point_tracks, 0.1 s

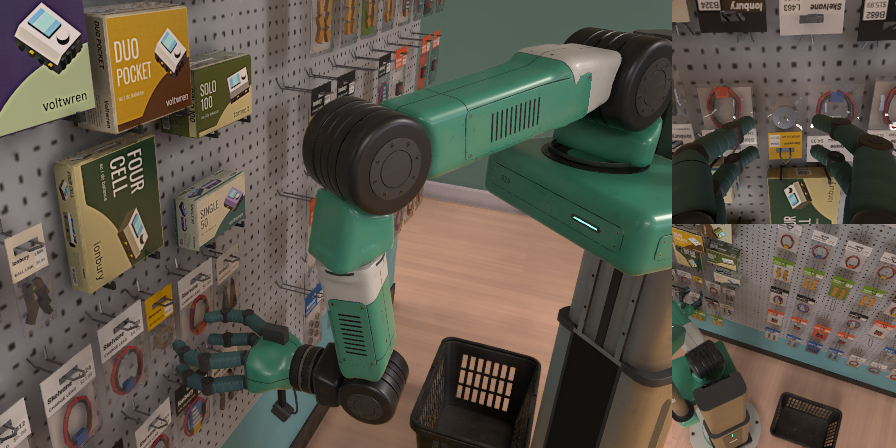R -186 164 842, -93 -13 35, -37 38 -85, 58, tips 18 -38 147, 18 37 146, -18 37 146, -18 -37 146. Camera 1345, 4 -91 -42
0: (277.6, 360.6, 0.800)
1: (214.6, 327.5, 0.875)
2: (182.5, 358.5, 0.808)
3: (0.018, -0.038, 0.147)
4: (0.018, 0.037, 0.146)
5: (-0.018, 0.037, 0.146)
6: (-0.018, -0.037, 0.146)

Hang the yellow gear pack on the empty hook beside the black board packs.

0: (267.3, 361.7, 0.805)
1: (206.4, 327.2, 0.881)
2: (173.3, 357.7, 0.815)
3: (0.018, -0.037, 0.146)
